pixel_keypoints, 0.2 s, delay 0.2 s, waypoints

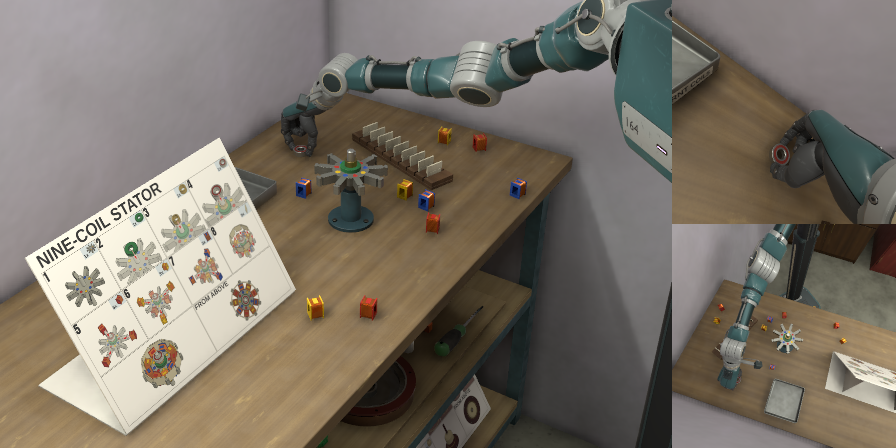R -78 -167 2134, 2 83 55, -79 -32 52, 18, tips 15 23 124, 16 68 125, 7 44 71, -10 40 63, -21 40 56. Base. Camera 1858, -1 -83 -55

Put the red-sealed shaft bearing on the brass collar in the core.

R468291470474369473466365469t501512497i500488497m500500496r500500496l500500498 B500500500
